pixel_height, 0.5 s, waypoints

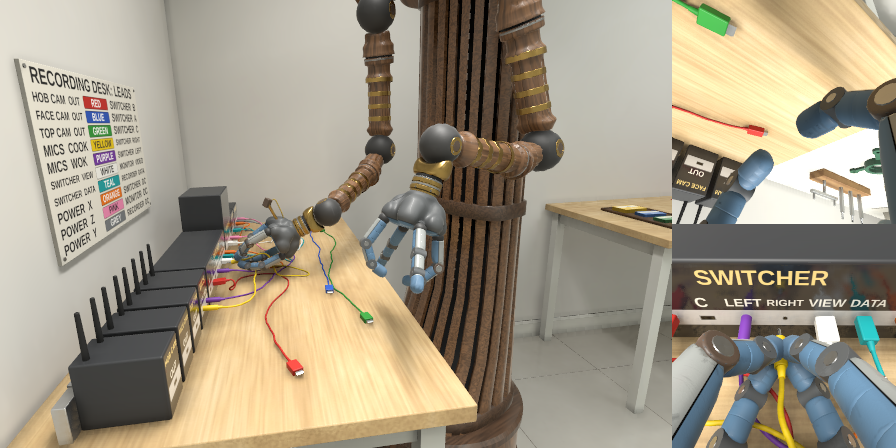R -284 376 1097, -90 42 -14, 19 64 75, 5, tips 0 -12 178, 9 -1 181, 1 13 179, -18 -1 179. L 104 307 735, -36 91 -23, 93 37 1, 33, tips 0 27 163, 146 0 157, 0 -26 163, -146 0 158. Base. Camera 436, -1 25 97, 100 3 0

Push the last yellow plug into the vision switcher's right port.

R240258057500500500495t500506497i485501492m499489495r512501494 L392279130500500500501t500500500m500500500r500500500 B500500500
